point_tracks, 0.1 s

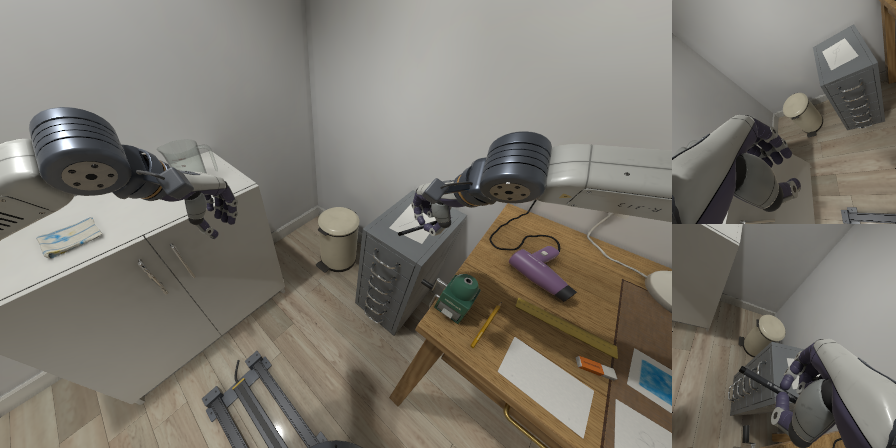R 189 7 518, 0 73 68, -31 -64 70, 0, tips 17 35 107, 19 52 108, 6 45 65, -10 42 57, -22 41 52. L -222 1 463, 1 73 69, -38 64 -67, 27, tips 15 -26 124, 21 -67 125, 4 -68 125, -12 -68 121, -28 -70 109. Base. Head 0 43. Camera 579, 0 -73 -68
0: (438.7, 178.1, 0.437)
1: (425.3, 229.1, 0.511)
2: (420.1, 223.0, 0.525)
3: (0.017, 0.035, 0.107)
4: (0.019, 0.052, 0.108)
5: (0.006, 0.045, 0.065)
6: (-0.010, 0.042, 0.057)
7: (-0.022, 0.041, 0.052)
10: (194.4, 168.9, 0.381)
11: (211.0, 231.7, 0.448)
12: (228.1, 216.3, 0.479)
13: (0.015, -0.026, 0.124)
14: (0.021, -0.067, 0.125)
15: (0.004, -0.068, 0.125)
16: (-0.012, -0.068, 0.121)
17: (-0.028, -0.070, 0.109)
base: (0.000, 0.000, 0.000)
head: (0.001, 0.750)

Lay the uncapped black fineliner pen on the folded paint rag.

0: (439.0, 178.2, 0.436)
1: (425.4, 229.2, 0.511)
2: (420.2, 223.1, 0.525)
3: (0.018, 0.038, 0.106)
4: (0.020, 0.048, 0.104)
6: (-0.011, 0.043, 0.057)
7: (-0.021, 0.040, 0.053)
10: (194.2, 168.9, 0.381)
11: (210.8, 231.8, 0.447)
12: (227.9, 216.4, 0.478)
14: (0.021, -0.068, 0.125)
17: (-0.028, -0.069, 0.110)
base: (0.044, 0.045, 0.130)
head: (0.000, 0.750)
